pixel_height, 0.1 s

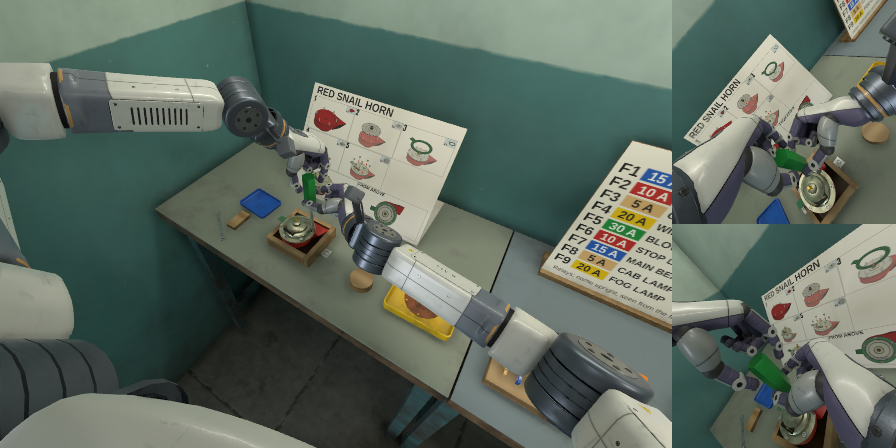R -53 481 513, -85 31 42, 44 0 90, 11, tips 15 28 124, 16 64 125, 6 45 63, -10 42 57, -22 42 51. L -56 440 515, -1 100 0, -81 0 -59, 24, tips 15 -20 124, 15 -74 126, 7 -43 74, -10 -40 66, -21 -39 59. Base. Head 24 48. Camera 645, 0 74 67, 100 0 0

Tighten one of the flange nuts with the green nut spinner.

R311196164500500500489t501513496i502489496m500500500r500500500l501499500 L309181206500465500499t500501500i500500500m500500500r500500500l500500500 B500500500 E499500
